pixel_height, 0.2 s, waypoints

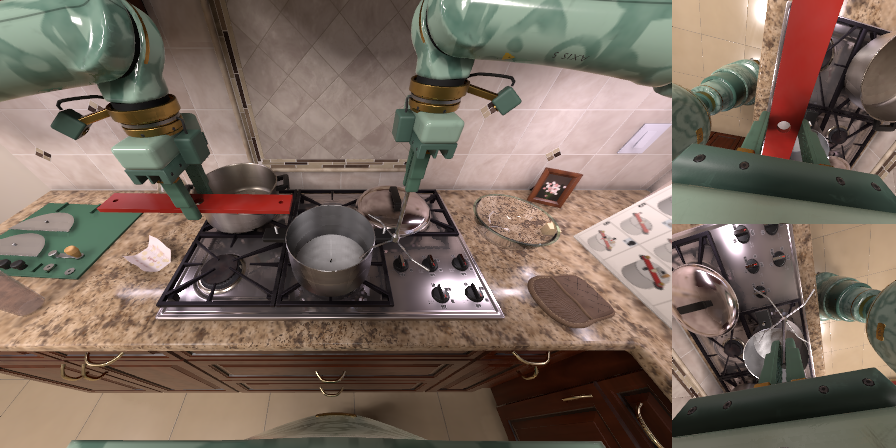R 130 221 322, 1 100 0, 0 0 -100, 7. L -224 234 284, 0 100 0, 0 0 100, 40. Base. Head 0 45. Camera 596, 0 71 71, 100 0 0

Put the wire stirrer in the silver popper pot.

R378175374501500501493 L198201363500500500490 B500500500
